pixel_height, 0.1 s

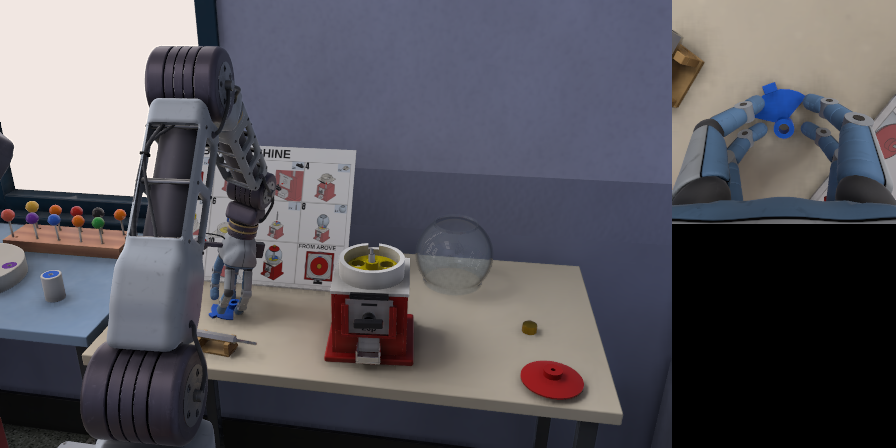R -235 707 1197, -25 96 -10, -37 0 93, 42, tips 18 -29 147, 18 29 147, -18 29 147, -18 -29 147. Base. Camera 728, -1 41 91, 100 1 0

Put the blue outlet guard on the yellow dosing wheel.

R226299021500500500499t500499500m500499500r500499501 B500500500
